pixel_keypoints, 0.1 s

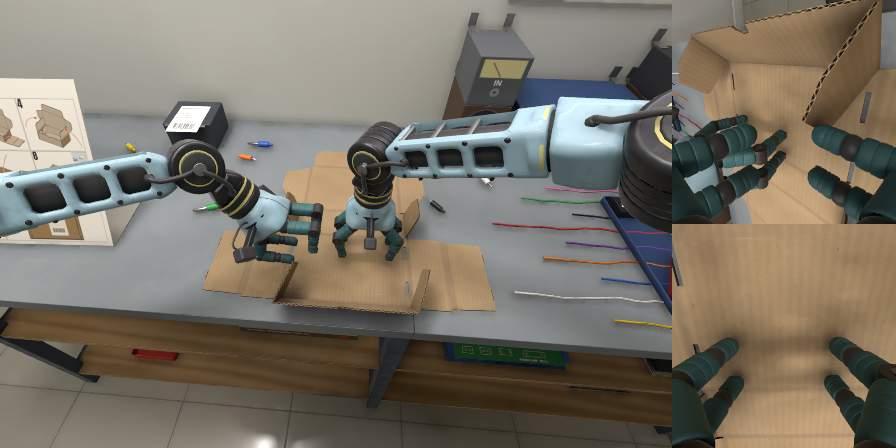R 58 42 616, 0 64 77, -100 -6 5, 73, tips 19 -45 131, 19 44 131, -19 44 131, -19 -44 131. L -46 43 542, 63 54 56, -77 36 52, 37, tips 19 27 111, 19 -26 110, -19 -26 111, -19 26 111. Base. Head 4 50. Camera 514, 0 -65 -76

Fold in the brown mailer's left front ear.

R536467499553533498508529498t499503501i500497500m500500500r500499500 L413465523454534522479516518t500500500i500499500m500500500r500500500 B500500500
